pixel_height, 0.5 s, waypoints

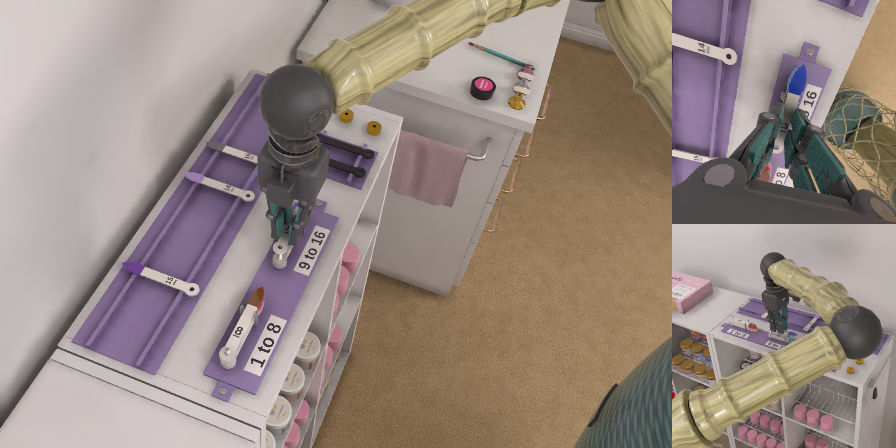R 4 797 604, 1 100 0, 94 -1 -35, 13. Camera 862, 7 79 60, 100 -9 0

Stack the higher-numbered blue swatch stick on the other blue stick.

R289227051500500500487
